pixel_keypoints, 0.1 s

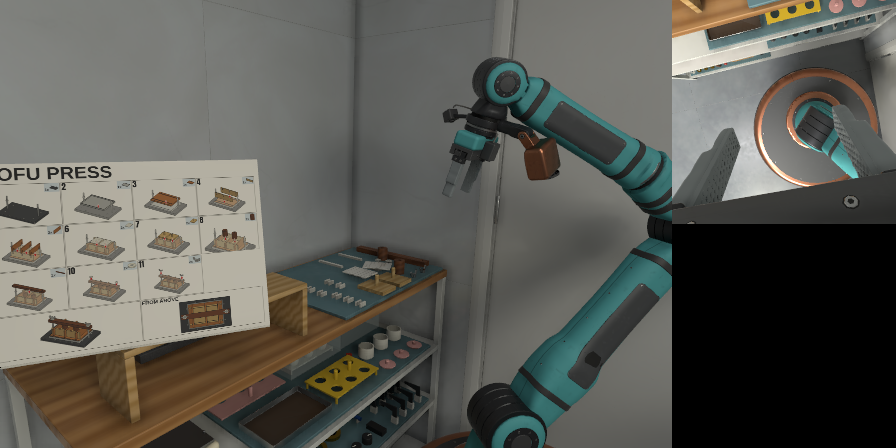R 259 -76 930, -24 89 40, 64 -16 75, 78. Base. Camera 489, 1 -98 -22

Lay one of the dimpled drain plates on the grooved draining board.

R670367509637450512655443511 B500500500
